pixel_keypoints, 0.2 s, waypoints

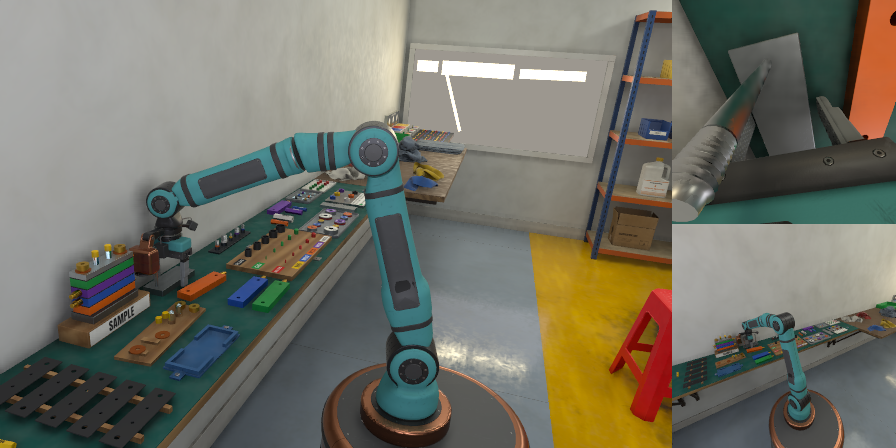R -451 149 1416, -6 95 32, 95 15 -27, 75. Base. Camera 1442, 6 -94 -32

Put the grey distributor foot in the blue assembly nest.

R333518500326577496344582504 B500500500
